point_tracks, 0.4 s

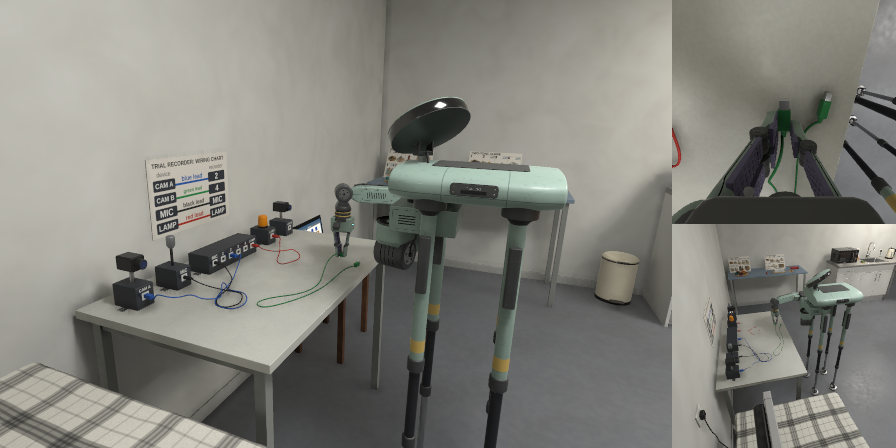R 24 114 1708, -2 97 25, 93 11 -35, 15. Base. Camera 598, 2 -97 -25
0: (341.6, 222.5, 1.678)
1: (336.9, 250.4, 1.714)
2: (344.9, 251.5, 1.702)
base: (0.000, 0.000, 0.000)

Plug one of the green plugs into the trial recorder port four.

0: (314.1, 219.0, 1.690)
1: (310.5, 247.4, 1.718)
2: (317.3, 247.2, 1.722)
